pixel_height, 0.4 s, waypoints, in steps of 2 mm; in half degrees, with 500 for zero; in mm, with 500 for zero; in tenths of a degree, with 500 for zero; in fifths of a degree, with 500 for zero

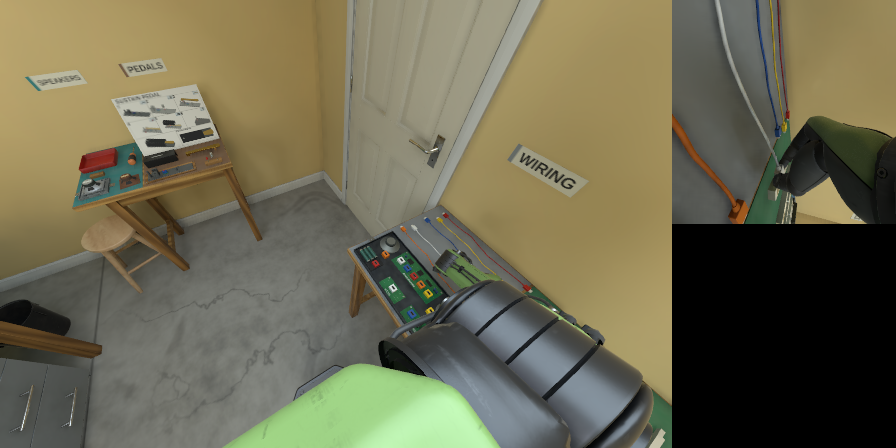R 515 740 255, 38 61 -70, 89 -4 45, 3, tips 15 34 125, 16 60 126, 7 44 64, -10 42 56. Base. Head -29 52. Camera 778, 0 78 62, 100 0 0

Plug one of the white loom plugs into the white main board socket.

R490299026501494500497t501512497i502487496m500500500r500500500 B500500500
